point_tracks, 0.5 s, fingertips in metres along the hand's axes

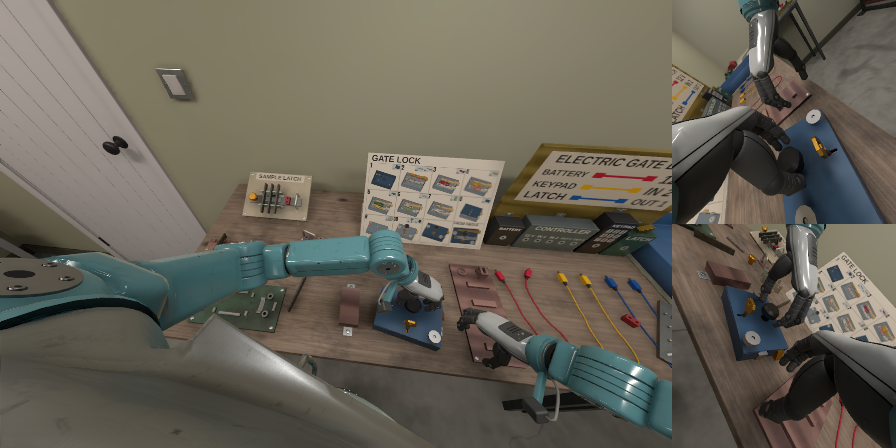R 312 267 502, 0 67 75, -31 -71 63, 60, tips 15 9 125, 21 84 125, 4 84 126. L 196 200 557, -1 65 76, -100 -6 4, 50, tips 15 -14 124, 21 -79 126, 4 -78 125. Base. Camera 618, 0 -67 -75
0: (504.6, 324.5, 0.413)
1: (487.4, 361.8, 0.477)
2: (462.3, 324.3, 0.528)
3 thumb: (0.015, 0.009, 0.125)
4 index: (0.021, 0.084, 0.125)
5 middle: (0.004, 0.084, 0.126)
10: (429.6, 281.6, 0.466)
11: (399.5, 302.4, 0.558)
12: (427.8, 304.6, 0.555)
13 thumb: (0.015, -0.014, 0.124)
14 index: (0.021, -0.079, 0.126)
15 middle: (0.004, -0.078, 0.125)
base: (0.000, 0.000, 0.000)

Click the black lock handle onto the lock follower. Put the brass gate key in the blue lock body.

0: (504.6, 324.5, 0.413)
1: (487.5, 361.8, 0.477)
2: (462.3, 324.2, 0.528)
4 index: (0.021, 0.085, 0.125)
5 middle: (0.004, 0.085, 0.126)
10: (425.7, 267.5, 0.432)
11: (394.5, 292.1, 0.525)
12: (424.4, 294.3, 0.522)
13 thumb: (0.016, -0.015, 0.124)
15 middle: (0.004, -0.079, 0.125)
